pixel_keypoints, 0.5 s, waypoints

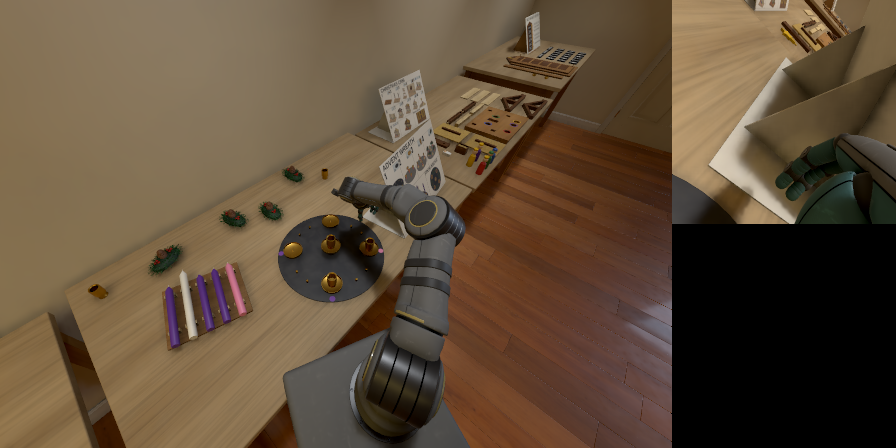R 112 -33 940, 0 67 74, 74 -50 45, 48, tips 13 9 104, 17 70 105, 4 70 105. Base. Head -22 48. Camera 766, 0 -67 -74

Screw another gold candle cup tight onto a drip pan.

R533447498522493496537477501t500499500i500500500m500500500 B522473522
